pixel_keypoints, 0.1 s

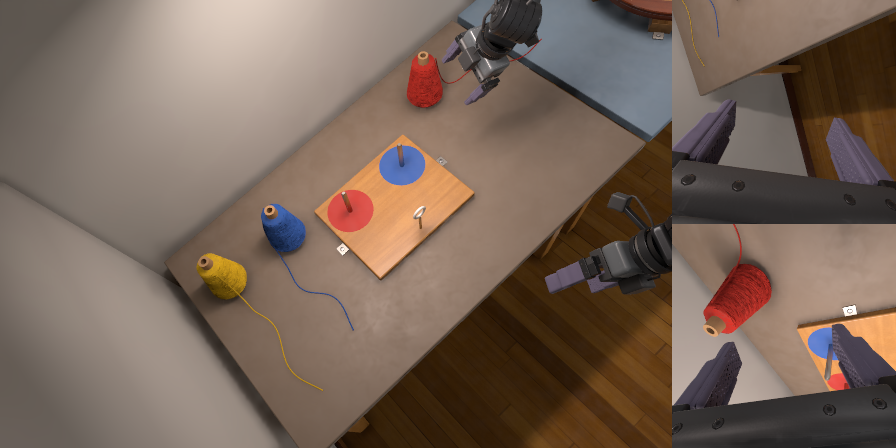R 269 -314 1050, -21 22 95, 44 89 -10, 94. L 404 100 822, -43 43 80, 89 5 45, 94. Base. Camera 1056, -19 -40 -90

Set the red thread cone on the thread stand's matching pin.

R651232508603247500639305514 L803547500 B500500500
